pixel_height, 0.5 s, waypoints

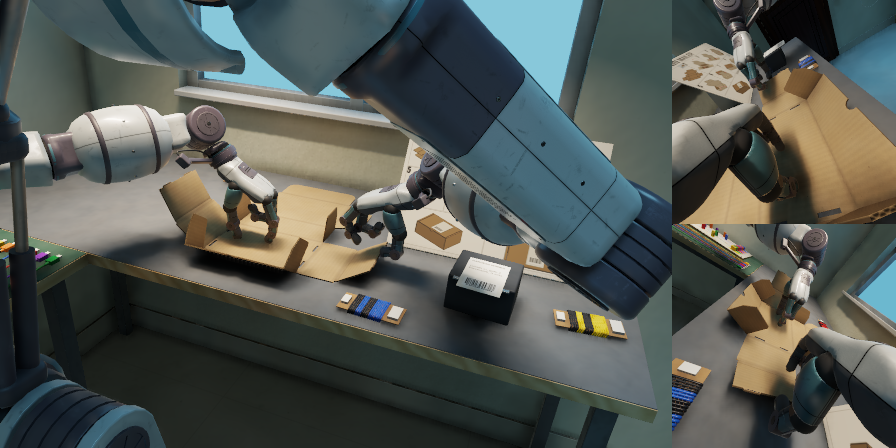R 99 533 965, -8 100 6, -82 -10 56, 28, tips 24 24 133, 25 91 135, 8 54 93. L -155 552 1050, 0 100 1, -98 0 20, 32, tips 22 -21 153, 22 -93 154, 9 -54 89. Base. Camera 575, 2 44 90, 100 -5 0

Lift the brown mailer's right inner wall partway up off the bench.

R371247047504500507492t502508497i500500500m500500500 L251241003499501500485t500495500i500502500m500500497 B500500500
